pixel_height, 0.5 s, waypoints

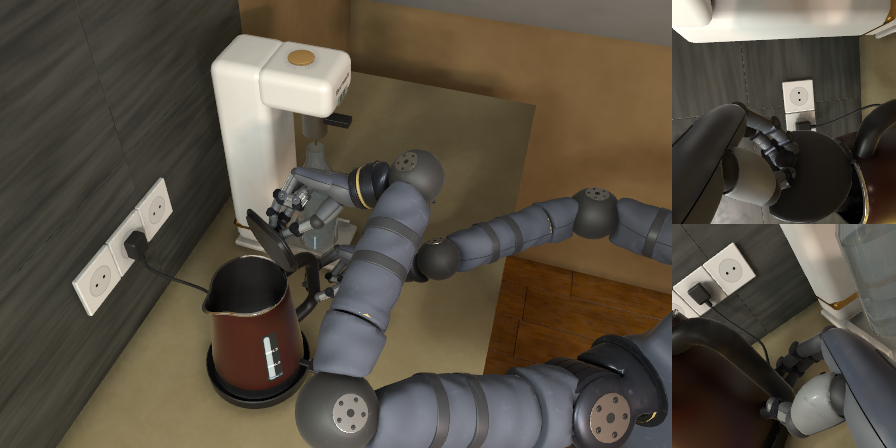R -37 836 658, -77 37 -52, -57 0 82, 17, tips 15 31 123, 24 62 125, 6 63 125, -10 43 56, -22 42 51. L -78 639 614, -70 62 -36, 52 9 -85, 7, tips 13 -41 122, 27 -64 126, 5 -61 124, -10 -43 56, -22 -42 51. Camera 932, 0 71 70, 100 0 0

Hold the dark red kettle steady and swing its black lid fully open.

R315288096500500500486t503531486i497482493m499484492r500500500l500500500 L286228290499501501493t509473487i493526488m500513493r500501500l501501500
